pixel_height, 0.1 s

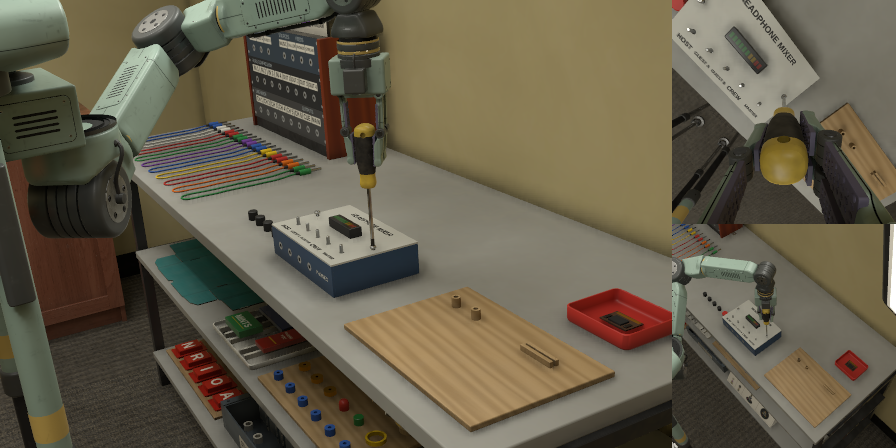R 17 351 1285, 0 100 0, 97 0 -23, 30. Base. Camera 576, -3 34 94, 100 8 0

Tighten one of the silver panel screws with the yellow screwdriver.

R365151224500512500489
